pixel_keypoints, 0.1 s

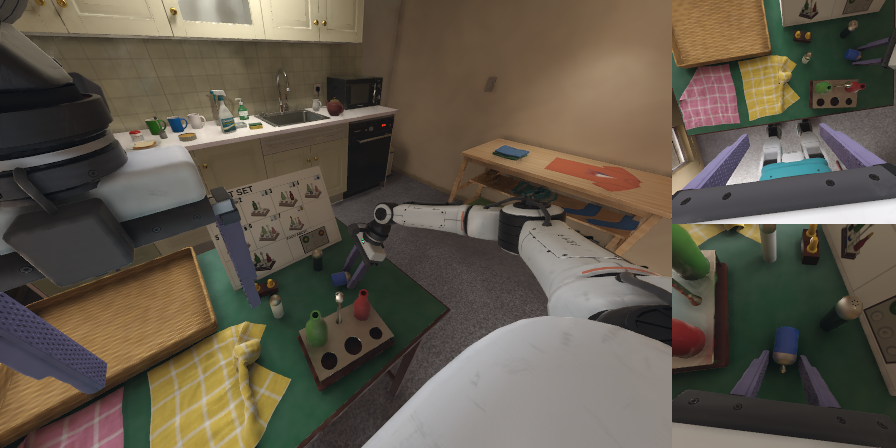R 42 176 740, -39 79 47, -25 -58 77, 54. L -155 104 225, 0 80 60, 81 -35 46, 128. Base. Head -35 37. Camera 606, 0 -80 -60

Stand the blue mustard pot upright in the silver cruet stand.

R532539512515590499509565499 L274517500 B500500500
